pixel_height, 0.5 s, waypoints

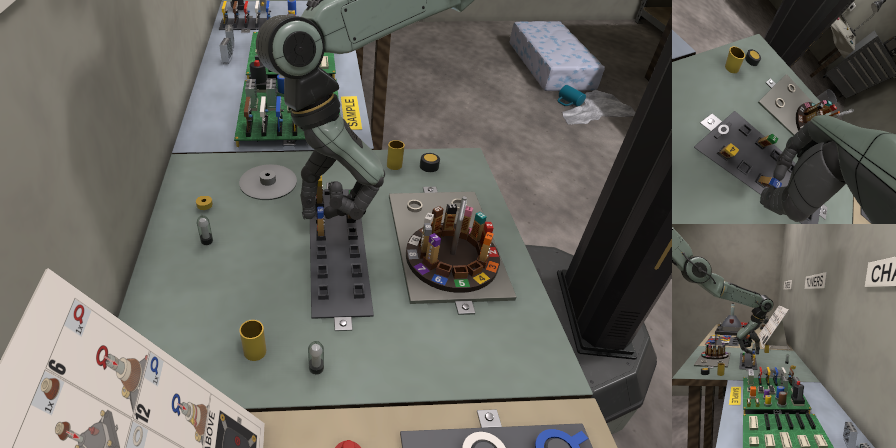R -1 521 605, -28 94 -18, 96 28 -1, 6, tips 28 21 149, 27 51 139, 7 43 87, -13 42 77. Camera 572, 1 66 75, 100 -1 0

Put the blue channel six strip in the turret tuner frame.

R332216051500500500494t499510500i500500500m500500500r500500500
